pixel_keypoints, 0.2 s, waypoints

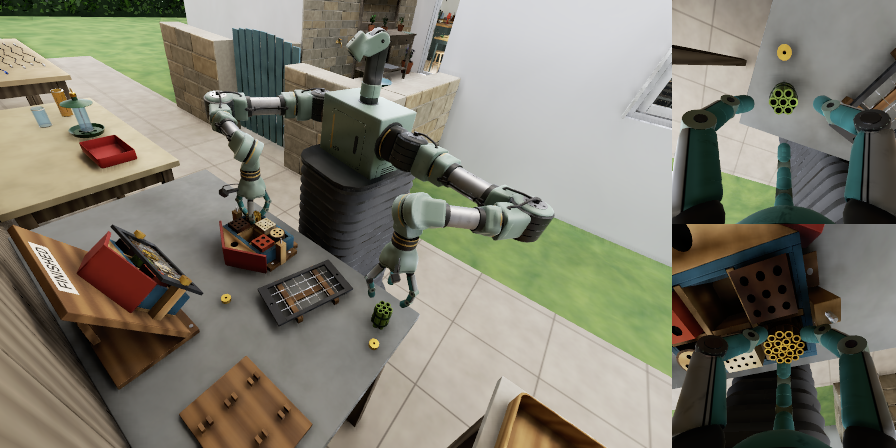R -282 -32 1031, -11 77 63, -10 -64 76, 43, tips 0 -30 146, 26 14 146, -26 15 146. L 137 175 781, -14 86 50, -96 0 -27, 76, tips 0 45 147, 40 -23 147, -40 -23 147. Base. Camera 738, 11 -77 -63

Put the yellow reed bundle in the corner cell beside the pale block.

R415440500416491505418478494t500508498i491495496m509494496 L561554500534609510565604505t500495500i496502500m504502500 B500500500
